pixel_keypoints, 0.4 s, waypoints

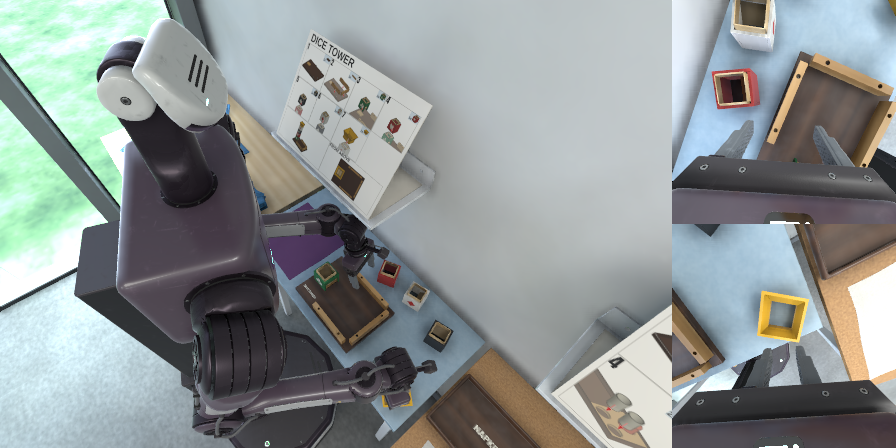R 128 422 901, 0 59 80, 30 77 -57, 32. L 87 158 1115, 20 69 70, -57 66 -49, 82. Base. Camera 1089, -1 -59 -80

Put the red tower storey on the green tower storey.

R555728500 L552525527550578527560541530
